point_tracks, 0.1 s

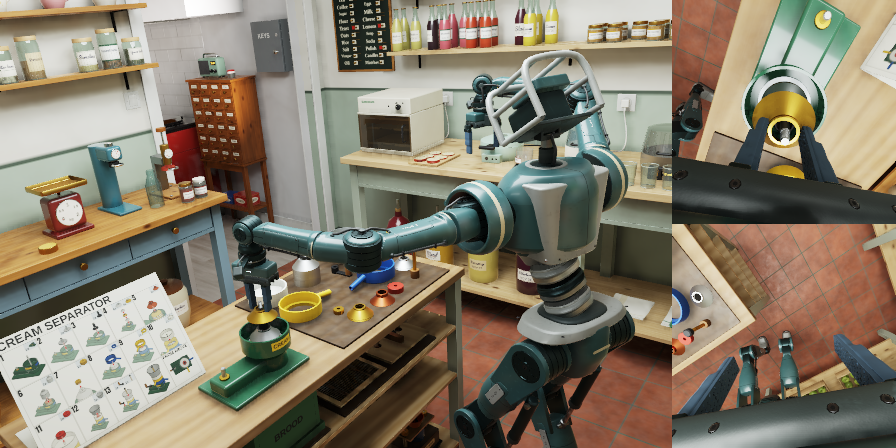R 497 -261 1924, 10 93 35, 87 -25 43, 110. L -194 208 1462, 9 93 35, -87 -9 48, 36. Base. Camera 870, -10 -93 -35
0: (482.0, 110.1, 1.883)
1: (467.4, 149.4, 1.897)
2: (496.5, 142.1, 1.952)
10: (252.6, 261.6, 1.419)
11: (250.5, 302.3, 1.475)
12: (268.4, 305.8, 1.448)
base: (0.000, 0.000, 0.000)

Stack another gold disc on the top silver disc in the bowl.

0: (482.0, 110.1, 1.883)
1: (467.4, 149.4, 1.897)
2: (496.6, 142.1, 1.952)
10: (253.7, 268.1, 1.426)
11: (252.9, 308.6, 1.479)
12: (267.9, 311.7, 1.457)
